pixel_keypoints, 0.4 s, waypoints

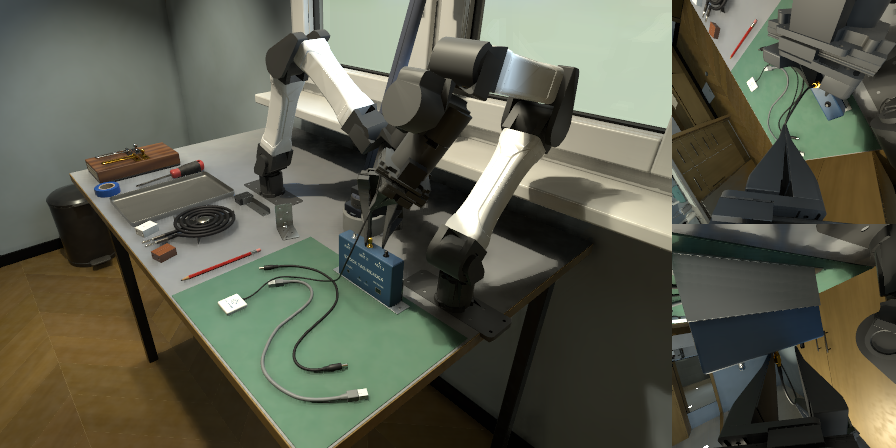R 69 30 780, -25 75 -61, 96 12 -25, 28. L 60 -32 693, -51 73 45, 85 50 14, 0. Camera 513, -1 -87 -49

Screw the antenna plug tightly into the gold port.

R521447503524522490549517516 L582376500542473500531464500
